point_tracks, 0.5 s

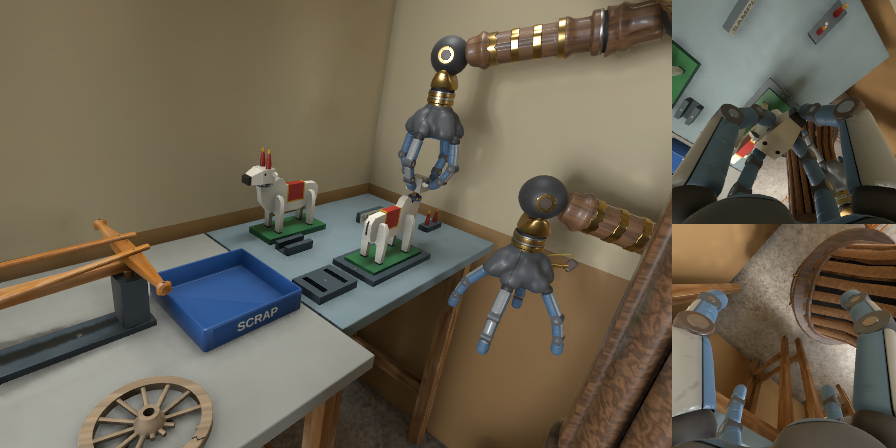R 353 208 860, -11 91 39, -63 24 -74, 195, tips 0 -110 179, 109 0 179, 0 109 179, -109 0 179. L 212 -106 983, -12 92 38, 69 -20 69, 69, tips 0 43 179, 29 0 176, 0 -45 180, -27 0 176. Base. Camera 1273, 11 -91 -39
0: (516.9, 272.1, 0.813)
1: (515.9, 301.4, 0.939)
2: (482.8, 344.4, 0.780)
3: (0.000, -0.110, 0.179)
4: (0.109, 0.000, 0.179)
5: (0.000, 0.109, 0.179)
6: (-0.109, 0.000, 0.179)
10: (432.9, 130.1, 0.937)
11: (431.8, 177.4, 1.014)
12: (412.1, 181.9, 0.952)
13: (0.000, 0.043, 0.179)
14: (0.029, 0.000, 0.176)
15: (0.000, -0.045, 0.180)
16: (-0.027, 0.000, 0.176)
base: (0.000, 0.000, 0.000)

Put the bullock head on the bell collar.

0: (516.7, 272.0, 0.813)
1: (515.9, 301.4, 0.939)
2: (482.8, 344.5, 0.780)
10: (431.7, 135.5, 0.942)
11: (429.2, 182.6, 1.013)
12: (412.7, 186.6, 0.962)
13: (0.000, 0.033, 0.175)
14: (0.026, -0.001, 0.175)
15: (0.000, -0.029, 0.175)
16: (-0.025, -0.001, 0.175)
